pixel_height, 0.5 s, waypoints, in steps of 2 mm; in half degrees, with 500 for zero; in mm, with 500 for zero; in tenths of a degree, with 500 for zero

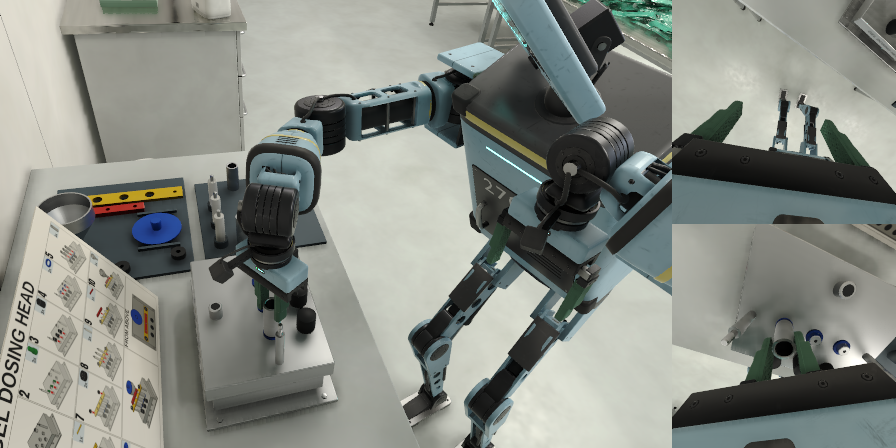R -51 658 537, 1 100 -1, -77 1 63, 29. L 308 490 470, 1 100 0, -57 0 82, 110. Base. Camera 1612, 6 65 75, 100 -8 0

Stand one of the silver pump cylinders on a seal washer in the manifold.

R271309474500500500491 L527281561 B500500500
